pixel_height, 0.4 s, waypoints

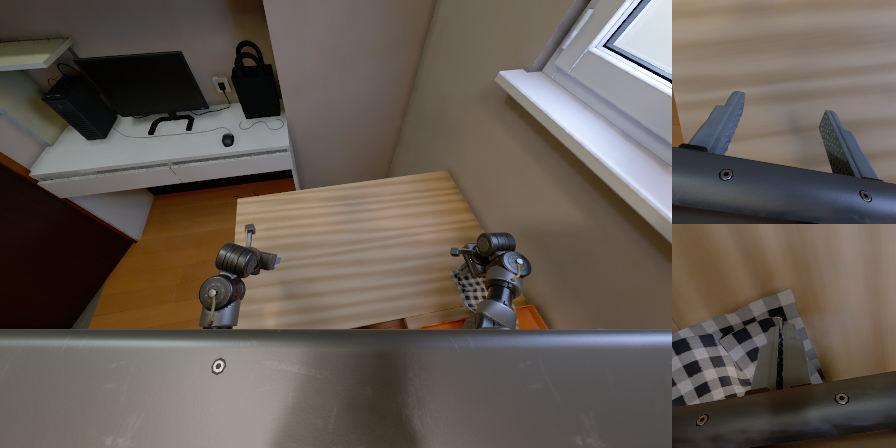R 474 805 293, 0 100 -4, -6 4 100, 2. L -233 698 300, 3 91 42, 98 5 -17, 70. Base. Head 0 58. Camera 844, 0 85 53, 100 0 0

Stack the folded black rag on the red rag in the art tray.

R460274036500492500502 L265257146 B500500500
